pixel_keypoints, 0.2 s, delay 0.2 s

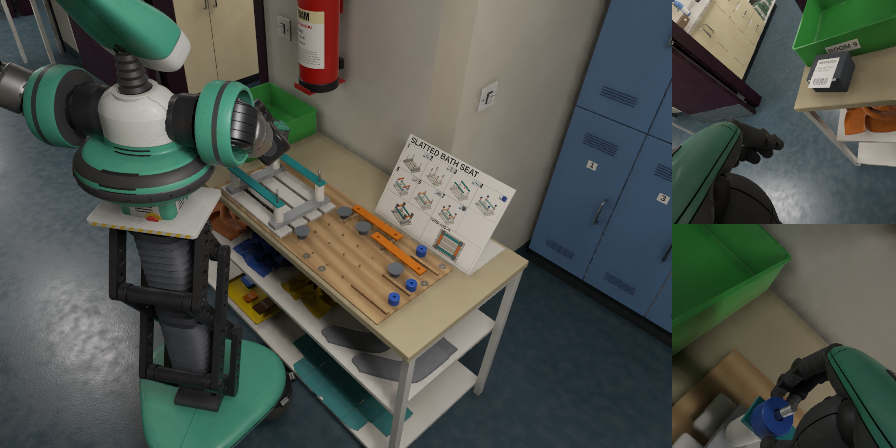R -225 -291 2007, -4 75 66, 62 -50 60, 31, tips 14 22 125, 24 69 126, 6 66 126, -10 43 56, -22 41 51. L -768 -309 1719, -1 77 64, -17 63 -76, 96, tips 15 12 123, 21 -106 124, 4 -106 125, -13 -107 122, -28 -104 102. Base. Camera 1220, 2 -76 -65

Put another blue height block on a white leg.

R437339500433387498444376502t501496500i500507499m500509499r500497508l501498506 L247301500 B500500500
